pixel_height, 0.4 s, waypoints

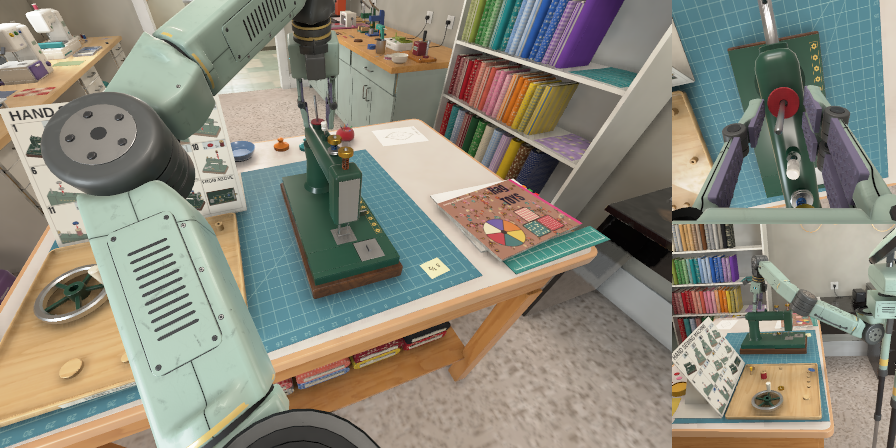R -38 234 579, 1 98 20, 99 -3 12, 36. Base. Head -17 43. Camera 481, 0 68 73, 100 0 0

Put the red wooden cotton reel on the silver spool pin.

R314106270500500500508 B500500500
